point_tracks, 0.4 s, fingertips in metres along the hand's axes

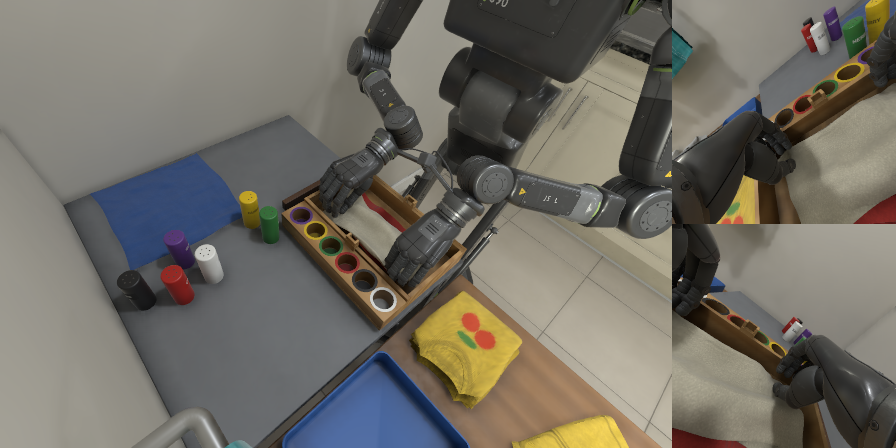R 6 -31 745, -41 76 50, -64 14 -75, 15, tips 15 32 124, 21 61 125, 4 62 125, -13 62 122, -27 63 110. L 122 82 670, -20 65 73, 74 -38 55, 14, tips 15 -31 125, 21 -61 125, 4 -60 125, -13 -61 122, -28 -63 110. Base. Camera 608, 8 -62 -78
0: (362.9, 161.6, 0.686)
1: (342.7, 207.9, 0.759)
2: (332.5, 209.7, 0.732)
3 thumb: (0.015, 0.032, 0.124)
4 index: (0.021, 0.061, 0.125)
5 middle: (0.004, 0.062, 0.125)
6 ring: (-0.013, 0.062, 0.122)
7 little: (-0.027, 0.063, 0.110)
10: (421.4, 225.3, 0.582)
11: (403.2, 261.3, 0.679)
12: (391.9, 269.2, 0.661)
13 thumb: (0.015, -0.031, 0.125)
14 index: (0.021, -0.061, 0.125)
15 middle: (0.004, -0.060, 0.125)
16 ring: (-0.013, -0.061, 0.122)
17 little: (-0.028, -0.063, 0.110)
base: (0.000, 0.000, 0.000)

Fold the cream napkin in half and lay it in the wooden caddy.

0: (363.8, 156.2, 0.675)
1: (344.6, 203.5, 0.751)
2: (331.5, 205.6, 0.718)
3 thumb: (0.015, 0.027, 0.124)
4 index: (0.021, 0.067, 0.125)
5 middle: (0.004, 0.066, 0.125)
6 ring: (-0.013, 0.067, 0.122)
7 little: (-0.027, 0.069, 0.110)
10: (423.9, 220.0, 0.571)
11: (407.4, 255.6, 0.672)
12: (391.4, 266.8, 0.646)
13 thumb: (0.015, -0.027, 0.124)
14 index: (0.021, -0.066, 0.125)
15 middle: (0.004, -0.073, 0.125)
16 ring: (-0.013, -0.067, 0.122)
17 little: (-0.027, -0.069, 0.110)
